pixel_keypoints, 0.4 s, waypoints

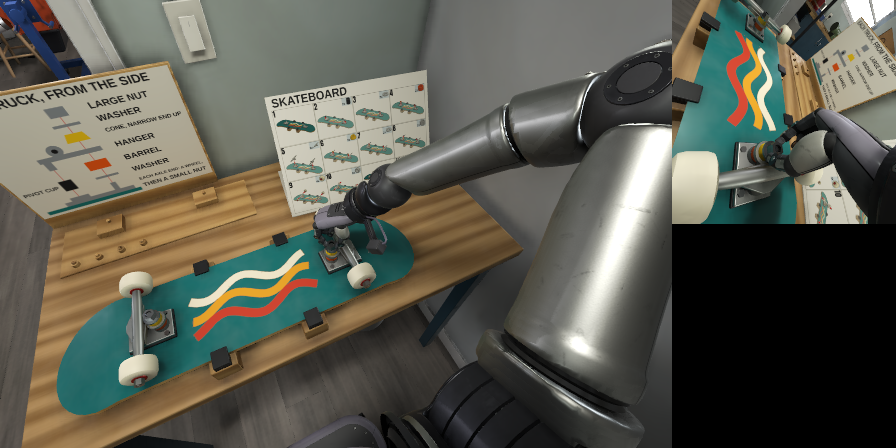R -11 40 621, 0 62 79, -97 -19 15, 6, tips 12 25 104, 13 50 105, 5 37 59, -8 34 53. Base. Head -25 52. Camera 637, 0 -62 -79

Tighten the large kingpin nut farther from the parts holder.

R493469500496534494494522506t503513496i502488496m500500497r500500498 B500500500
